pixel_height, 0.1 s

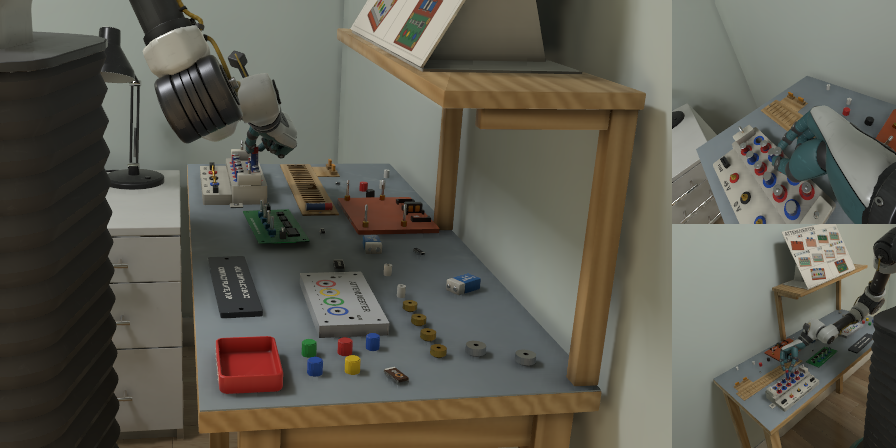R -138 385 1661, -45 71 54, 77 0 64, 2, tips 15 34 124, 16 59 125, 6 44 67, -10 42 59, -21 41 54. Base. Camera 474, 1 31 95, 100 -4 0

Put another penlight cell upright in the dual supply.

R256147087500500500498t500505499i501496499m500500500r500500500l500500500 B500500500
